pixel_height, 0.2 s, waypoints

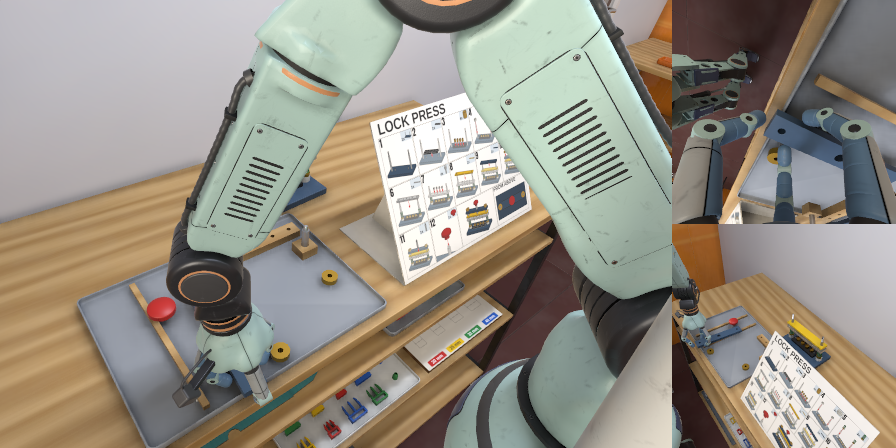R -72 584 353, 12 99 8, -56 0 83, 48, tips 0 -32 146, 28 16 146, -28 17 146. Base. Camera 612, 6 64 77, 100 -9 0

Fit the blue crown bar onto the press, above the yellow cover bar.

R248369043500498500501t500499500i499500500m499500500 B500500500
